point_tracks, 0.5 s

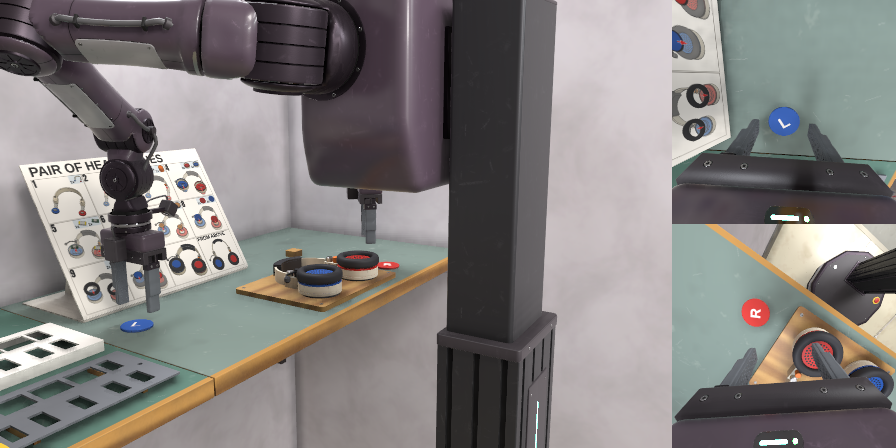R 70 21 1361, 1 98 19, 6 19 -98, 79. L -334 128 1064, 2 98 20, 82 10 -56, 70. Base. Camera 375, -1 -98 -20
0: (367.1, 177.0, 1.338)
1: (365.0, 228.1, 1.409)
2: (369.9, 237.5, 1.313)
10: (130.6, 229.6, 1.041)
11: (154.0, 303.9, 1.039)
12: (119.6, 295.1, 1.089)
base: (0.000, 0.000, 0.000)

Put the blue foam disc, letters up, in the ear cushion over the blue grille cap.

0: (368.1, 177.2, 1.341)
1: (366.2, 228.5, 1.408)
2: (370.7, 237.1, 1.320)
10: (127.5, 236.1, 1.040)
11: (150.8, 310.6, 1.038)
12: (116.4, 301.4, 1.088)
